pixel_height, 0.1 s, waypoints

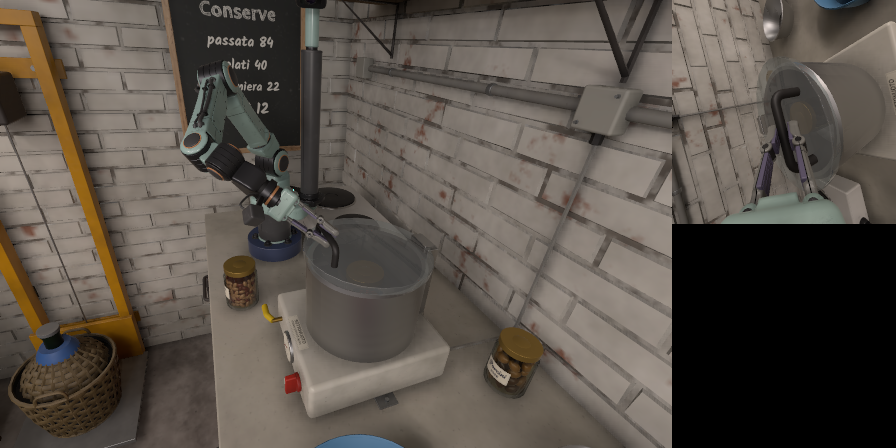R -2 285 492, 82 57 -8, -57 79 -21, 11. Camera 586, 3 47 88, 100 -5 0

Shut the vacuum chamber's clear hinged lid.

R323237293500500499489
